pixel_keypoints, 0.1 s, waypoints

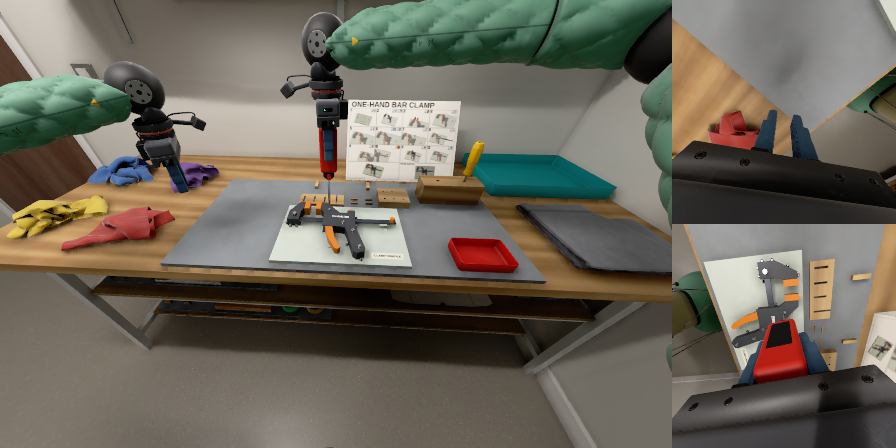R -19 -178 554, 1 78 63, -7 -62 78, 42. L -385 -98 563, 0 78 63, 45 56 -69, 21. Base. Head 3 38. Camera 435, 0 -78 -63

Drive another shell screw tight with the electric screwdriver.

R492298464494391475493379464 L323368501347446500347435500 B500499500 E499500
